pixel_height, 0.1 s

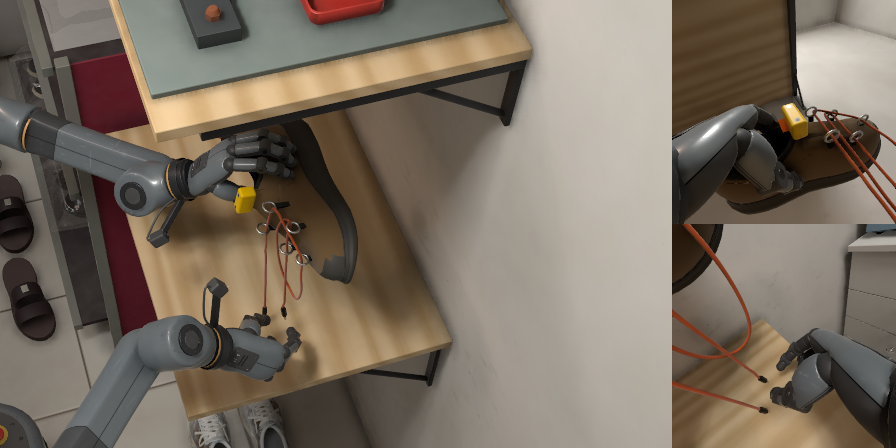R -11 1482 878, 22 61 76, 84 29 -47, 14, tips 17 25 123, 25 68 125, 6 44 75, -13 41 66. L -12 1282 1007, 98 17 -11, -17 98 -3, 58, tips 17 -9 124, 27 -81 125, 6 -86 125, -16 -88 121. Camera 1558, 4 81 59, 100 -5 0

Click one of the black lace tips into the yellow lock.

R275329076500500500499t500501500i500500500m500500500r500500500 L278182277500500499485t507449483i500528494m500515498r494506500
